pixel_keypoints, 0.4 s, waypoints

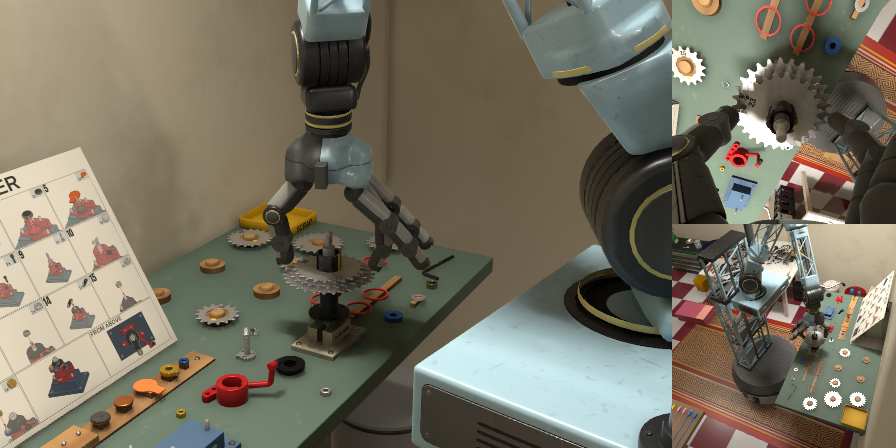R -7 39 1228, 1 91 42, 99 6 -15, 102, tips 0 -63 175, 30 125 157, 0 61 178, -30 124 157. Camera 618, 0 -93 -36

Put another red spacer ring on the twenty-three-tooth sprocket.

R495405532460522528533528533t500511500i500501499m500490500r500500500
